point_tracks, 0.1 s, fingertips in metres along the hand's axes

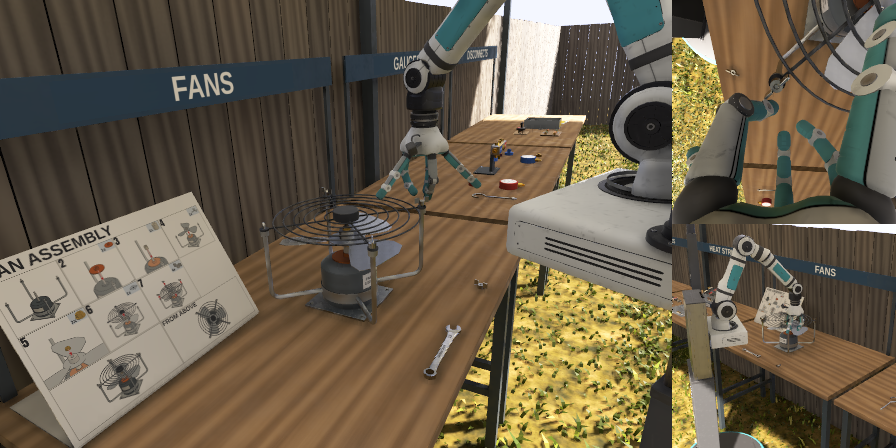R 202 -76 1045, 6 94 35, -19 -33 92, 33, tips 0 -24 147, 113 -37 129, 14 20 147, -14 20 146, -113 -37 129. Base. Camera 526, -6 -94 -35
0: (423.0, 138.0, 1.003)
1: (426.9, 193.3, 1.020)
2: (418.4, 187.2, 1.069)
3 thumb: (0.000, -0.024, 0.147)
4 index: (0.113, -0.037, 0.129)
5 middle: (0.014, 0.020, 0.147)
6 ring: (-0.014, 0.020, 0.146)
7 little: (-0.113, -0.037, 0.129)
base: (0.000, 0.000, 0.000)

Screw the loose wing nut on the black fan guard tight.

0: (419.2, 138.6, 0.999)
1: (423.5, 194.1, 1.016)
2: (414.6, 188.0, 1.065)
3 thumb: (0.000, -0.024, 0.146)
4 index: (0.112, -0.036, 0.130)
5 middle: (0.014, 0.020, 0.146)
7 little: (-0.112, -0.037, 0.130)
